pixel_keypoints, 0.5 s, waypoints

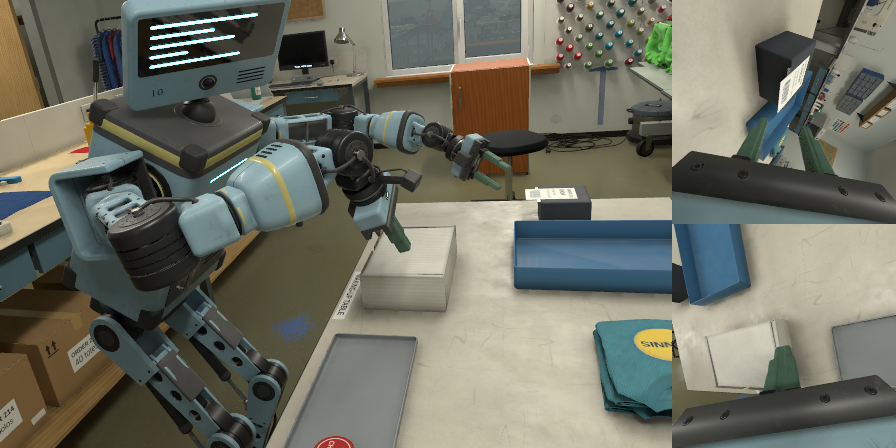R 115 34 968, 50 69 52, -18 67 -72, 0. L 407 -118 1388, 65 55 -53, 26 -81 -53, 45. Base. Camera 1412, -12 -92 -36

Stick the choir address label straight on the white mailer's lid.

R532452500565521500564533500 L631393510674408511664442507
